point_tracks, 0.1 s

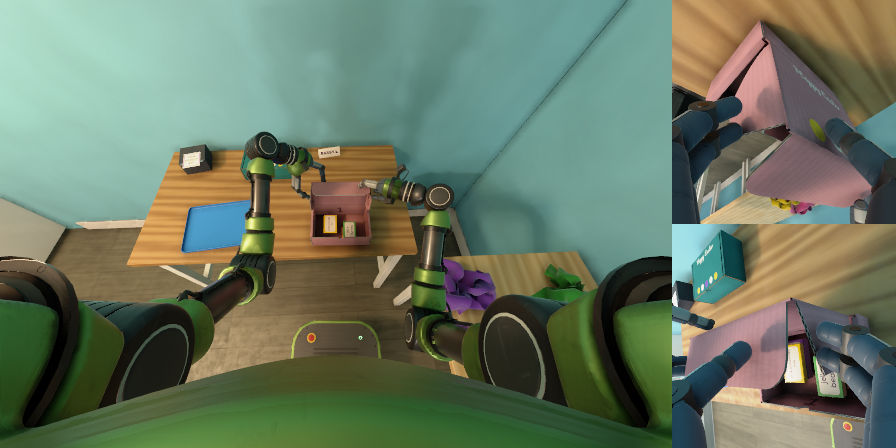R 114 -118 775, -50 -12 86, 80 32 51, 52, tips 0 -35 145, 12 34 146, -12 34 146. L -79 -133 805, 34 56 76, 74 -65 15, 66, tips 0 42 145, 12 -41 146, -12 -41 146. Base. Head 0 61. Camera 848, 0 -49 -87
0: (392.9, 188.5, 0.672)
1: (360.2, 184.7, 0.756)
2: (375.2, 193.0, 0.793)
3: (0.000, -0.035, 0.145)
4: (0.012, 0.034, 0.146)
5: (-0.012, 0.034, 0.146)
10: (297.7, 160.2, 0.714)
11: (322.1, 178.5, 0.811)
12: (304.0, 193.6, 0.798)
13: (0.000, 0.042, 0.145)
14: (0.012, -0.041, 0.146)
15: (-0.012, -0.041, 0.146)
base: (0.000, 0.000, 0.000)
head: (0.000, 1.060)

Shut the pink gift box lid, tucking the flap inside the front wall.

0: (389.4, 190.2, 0.673)
1: (357.0, 187.8, 0.759)
2: (372.6, 195.0, 0.795)
5: (-0.012, 0.034, 0.147)
10: (301.5, 161.3, 0.712)
11: (325.7, 180.4, 0.808)
12: (306.4, 194.5, 0.797)
head: (-0.003, 1.060)
